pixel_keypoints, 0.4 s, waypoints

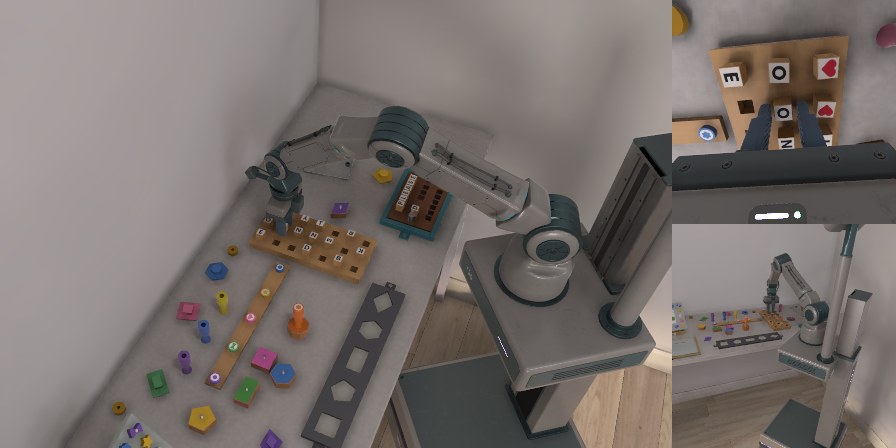R -127 4 1807, -4 65 76, 37 -69 62, 28. Base. Camera 1413, 5 -66 -75

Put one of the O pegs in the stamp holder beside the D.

R448451500446505505450497495 B500500500
